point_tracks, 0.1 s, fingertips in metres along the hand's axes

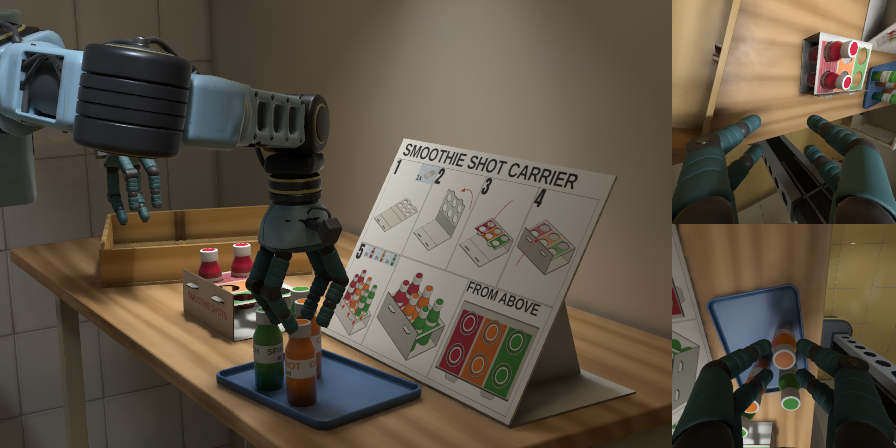R -42 104 1243, 2 98 21, -87 12 -49, 25, tips 19 -20 131, 19 20 131, -19 21 131, -19 -20 131. L -314 -25 1721, 26 94 -21, 43 -31 -84, 47, tips 19 31 131, 19 -32 131, -19 -31 132, -19 31 131. Base. Camera 471, -3 -98 -21
0: (295.0, 211.2, 1.219)
1: (315.3, 310.2, 1.254)
2: (281.2, 316.6, 1.233)
3 thumb: (0.019, -0.020, 0.131)
4 index: (0.019, 0.020, 0.131)
5 middle: (-0.019, 0.021, 0.131)
6 ring: (-0.019, -0.020, 0.131)
10: (121.3, 137.6, 1.747)
11: (143.8, 200.2, 1.693)
12: (132.0, 213.9, 1.749)
13 thumb: (0.019, 0.031, 0.131)
14 index: (0.019, -0.032, 0.131)
15 middle: (-0.019, -0.031, 0.132)
16 ring: (-0.019, 0.031, 0.131)
base: (0.000, 0.000, 0.000)

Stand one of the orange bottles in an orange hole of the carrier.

0: (295.7, 235.9, 1.225)
1: (316.0, 333.6, 1.260)
2: (282.1, 340.5, 1.239)
3 thumb: (0.018, -0.020, 0.131)
14 index: (0.019, -0.031, 0.131)
15 middle: (-0.019, -0.032, 0.131)
